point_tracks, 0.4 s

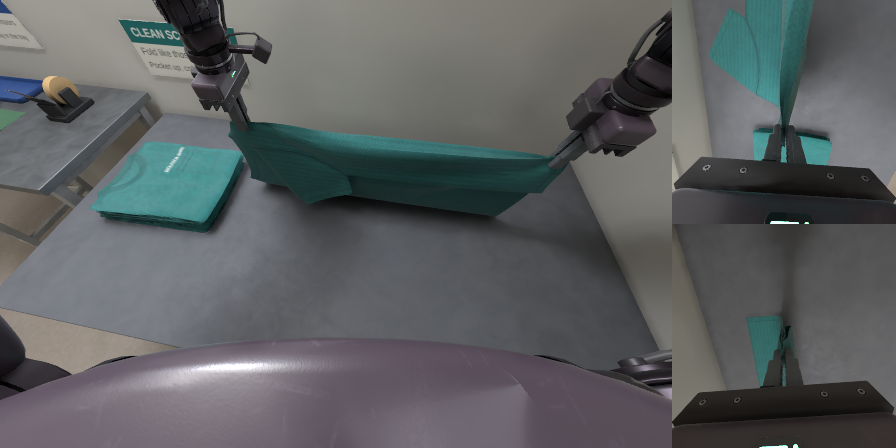R 413 -120 448, 2 43 90, -18 89 -42, 4. L -196 -214 508, 3 43 90, -18 89 -42, 6. Base. Head 0 57. Camera 568, 0 -54 -84
0: (625.8, 101.4, 0.340)
1: (555.5, 153.6, 0.453)
2: (558.2, 163.7, 0.443)
10: (215.3, 63.3, 0.400)
11: (240.2, 126.2, 0.503)
12: (244.3, 117.3, 0.514)
base: (0.000, 0.000, 0.000)
head: (-0.002, 0.999)

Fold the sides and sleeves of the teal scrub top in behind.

0: (616.9, 93.9, 0.355)
1: (550.8, 144.8, 0.469)
2: (552.5, 153.0, 0.462)
10: (222.5, 58.0, 0.415)
11: (245.8, 118.9, 0.520)
12: (249.6, 109.9, 0.530)
